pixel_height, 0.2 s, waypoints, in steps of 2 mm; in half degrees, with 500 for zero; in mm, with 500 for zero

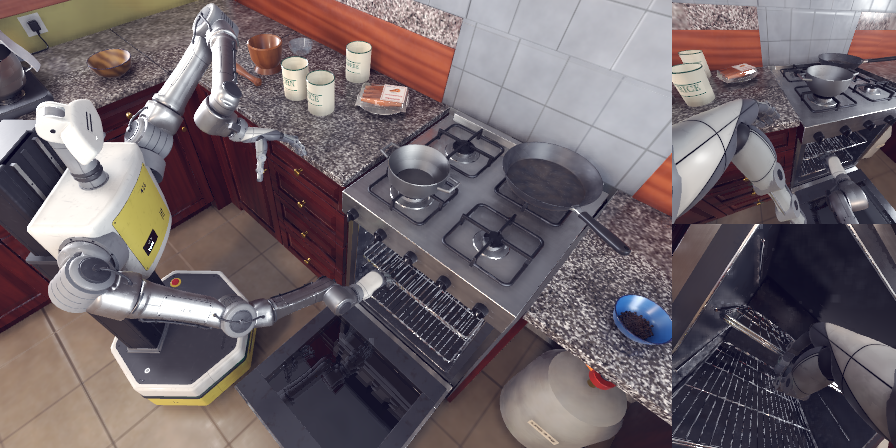R 174 1213 699, 48 81 32, 67 -58 46, 4, tips 17 40 134, 25 61 135, 6 59 134, -11 62 132. L -150 730 802, 40 82 -41, -71 0 -70, 104, tips 7 27 125, 24 -128 124, 6 -129 125, -11 -130 121. Camera 1732, 0 78 63, 100 0 0

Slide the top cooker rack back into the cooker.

R381281259500500501505t500500499i500500500m500510504 L283166501t500501500m501500500
